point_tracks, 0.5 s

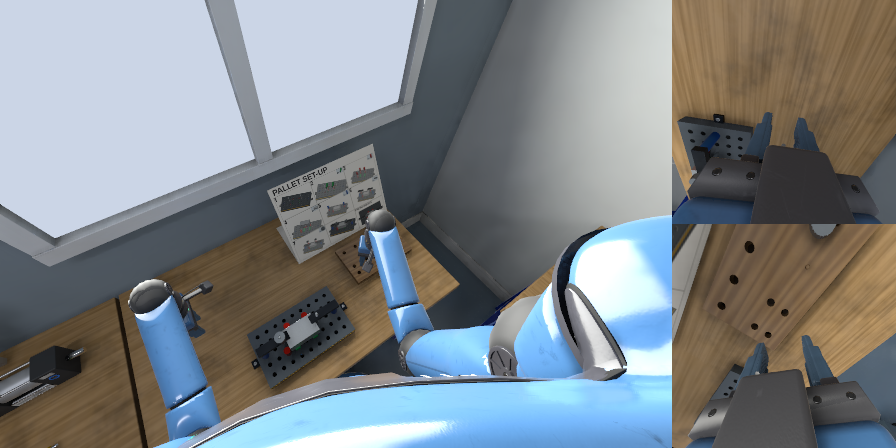R 117 128 894, -1 58 82, 99 14 -9, 50. L -391 285 753, 0 58 81, -55 -68 49, 34. Base. Camera 901, 0 -58 -82
0: (374.6, 242.8, 0.797)
1: (359.6, 260.0, 0.898)
2: (380.6, 263.2, 0.891)
10: (174.4, 311.5, 0.655)
11: (192.6, 316.8, 0.766)
12: (198.2, 333.4, 0.740)
base: (0.000, 0.000, 0.000)

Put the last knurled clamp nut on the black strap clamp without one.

0: (394.2, 220.6, 0.864)
1: (379.3, 243.0, 0.956)
2: (397.0, 237.5, 0.969)
10: (174.6, 311.5, 0.655)
11: (192.7, 316.8, 0.766)
12: (198.4, 333.4, 0.740)
